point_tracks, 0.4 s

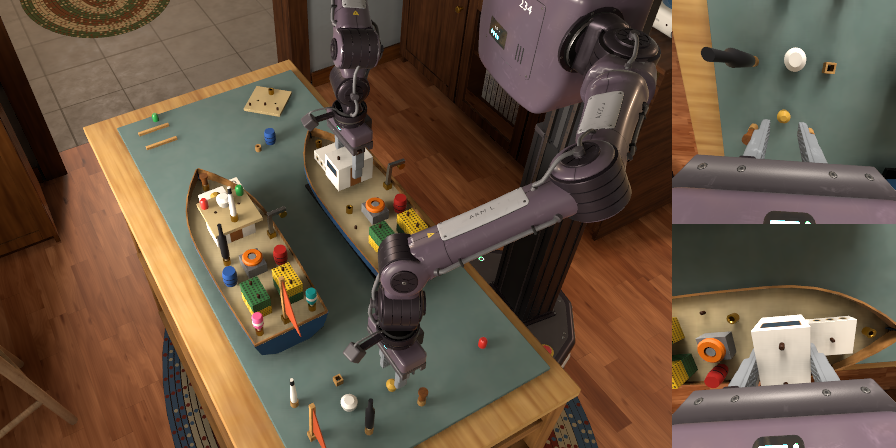R 28 -131 1445, 1 66 75, -49 -65 58, 58. L 101 260 1194, 1 66 75, -49 -65 59, 36. Base. Camera 1135, -1 -66 -75
0: (348.4, 118.1, 1.355)
1: (357.4, 172.8, 1.423)
2: (339.2, 151.0, 1.468)
10: (396.1, 333.2, 1.104)
11: (384.1, 357.9, 1.210)
12: (401.1, 382.7, 1.177)
base: (0.000, 0.000, 0.000)

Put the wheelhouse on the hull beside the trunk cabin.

0: (348.3, 123.2, 1.365)
1: (356.2, 176.1, 1.435)
2: (340.3, 156.9, 1.475)
10: (394.8, 346.9, 1.135)
11: (383.1, 369.8, 1.241)
12: (399.8, 394.3, 1.208)
